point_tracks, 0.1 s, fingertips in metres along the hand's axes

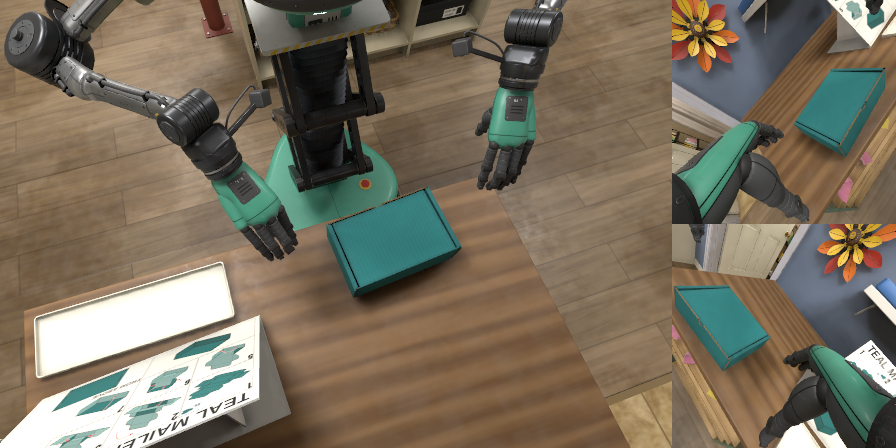R -113 -6 670, 1 38 92, 67 68 -29, 96, tips 15 -12 123, 21 102 125, 4 106 126, -13 107 121, -28 105 102. L 274 -126 726, -1 40 92, 7 -92 40, 96, tips 15 12 123, 21 -106 124, 4 -106 125, -13 -107 122, -28 -103 103. Base. Camera 1598, 1 -37 -93
0: (255.9, 187.0, 0.559)
1: (249.1, 197.4, 0.686)
2: (291.0, 242.9, 0.653)
3 thumb: (0.015, -0.012, 0.123)
4 index: (0.021, 0.102, 0.125)
5 middle: (0.004, 0.106, 0.126)
6 ring: (-0.013, 0.107, 0.121)
7 little: (-0.028, 0.105, 0.102)
10: (508.6, 113.6, 0.616)
11: (478.8, 130.2, 0.749)
12: (484.1, 182.6, 0.703)
13 thumb: (0.015, 0.012, 0.123)
14 index: (0.021, -0.106, 0.124)
15 middle: (0.004, -0.106, 0.125)
16 ring: (-0.013, -0.107, 0.122)
17 little: (-0.028, -0.103, 0.103)
base: (0.000, 0.000, 0.000)

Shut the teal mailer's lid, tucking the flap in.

done
